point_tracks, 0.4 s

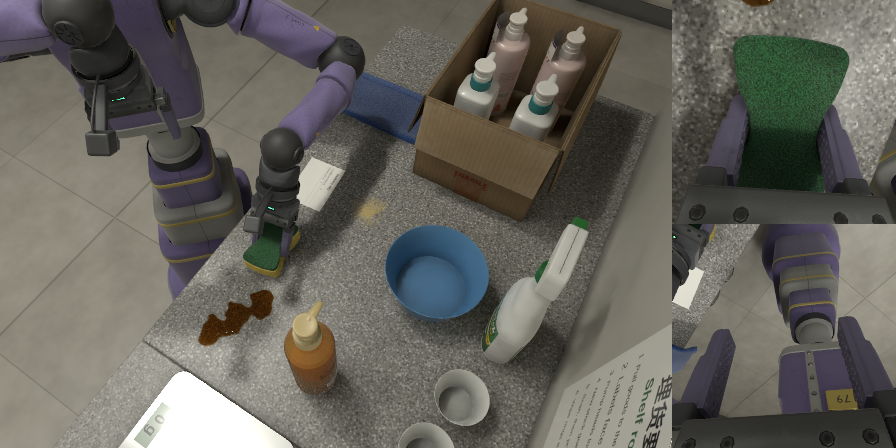R -249 -116 641, 2 51 86, -97 21 -10, 68. L -111 34 846, -16 83 53, -92 -33 23, 43. Camera 769, -2 -51 -86
0: (103.3, 59.3, 0.538)
1: (176.7, 126.8, 0.645)
2: (107.9, 139.8, 0.636)
10: (277.2, 181.3, 0.782)
11: (253.9, 236.6, 0.853)
12: (286.5, 249.1, 0.839)

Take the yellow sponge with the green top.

0: (102.8, 59.3, 0.538)
1: (176.5, 126.9, 0.645)
2: (107.6, 139.9, 0.636)
10: (248.1, 198.0, 0.740)
11: (228.7, 257.4, 0.808)
12: (263.3, 267.4, 0.797)
